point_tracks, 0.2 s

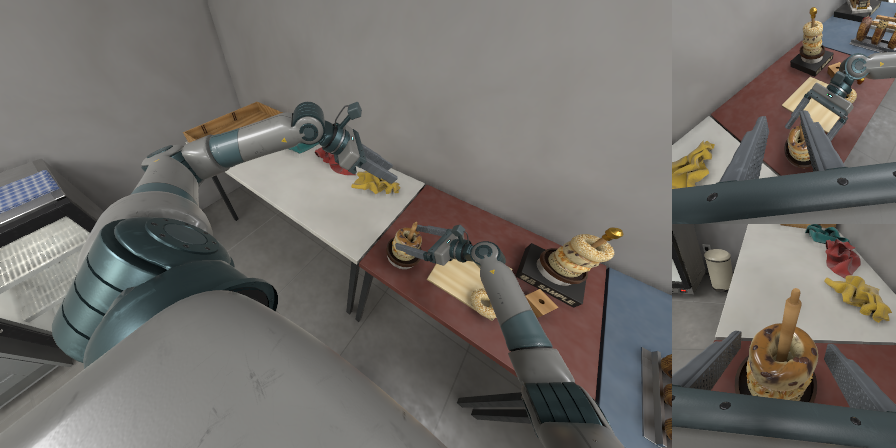R 271 49 833, -57 -16 80, 74 -53 42, 114. L 149 -145 635, 81 31 49, 9 77 -63, 44. Base. Camera 809, 0 -63 -78
0: (439.5, 244.0, 0.737)
1: (397.3, 246.6, 0.805)
2: (419.3, 226.5, 0.861)
10: (355.2, 151.2, 0.576)
11: (390.9, 178.5, 0.615)
12: (385.5, 164.2, 0.655)
base: (0.000, 0.000, 0.000)

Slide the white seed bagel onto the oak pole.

0: (445.7, 245.2, 0.719)
1: (402.0, 247.5, 0.787)
2: (424.4, 227.2, 0.843)
10: (355.1, 151.2, 0.576)
11: (390.8, 178.5, 0.615)
12: (385.4, 164.2, 0.655)
